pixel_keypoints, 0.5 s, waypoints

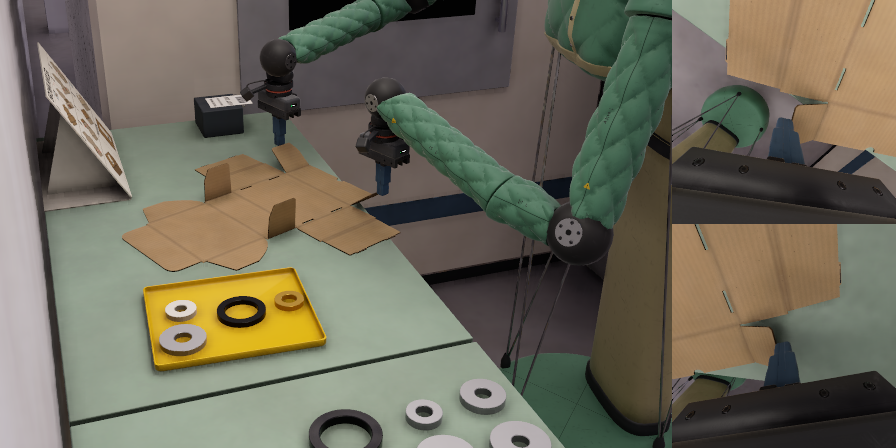R -140 -208 2142, -2 88 47, -67 -36 65, 0. L 103 -77 1904, 0 89 46, -67 -34 66, 0. Base. Camera 875, 1 -88 -47

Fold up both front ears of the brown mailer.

R454298479460372478452367480 L530344512526417512532422512 B500500500
